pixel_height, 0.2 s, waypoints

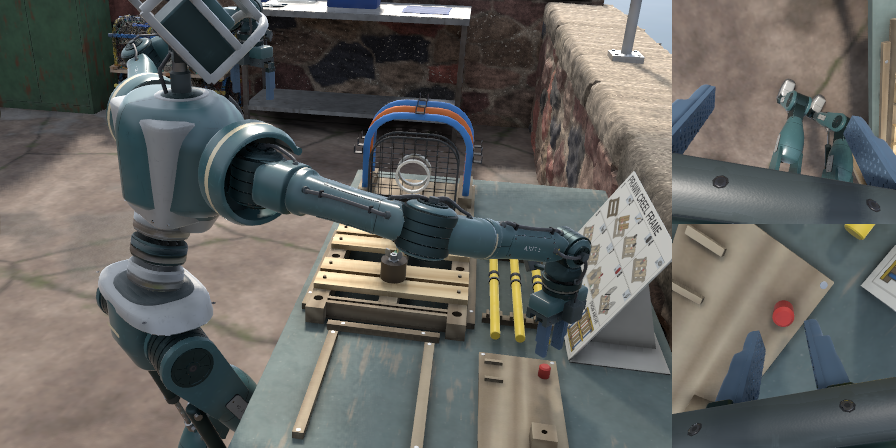R 413 756 1074, 0 100 0, 82 0 58, 35. L -210 468 1789, 0 100 -1, 80 -1 -61, 110. Base. Camera 826, 1 43 90, 100 -2 0

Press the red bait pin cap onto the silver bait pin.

R548348062500500500500 L252090359 B500500500
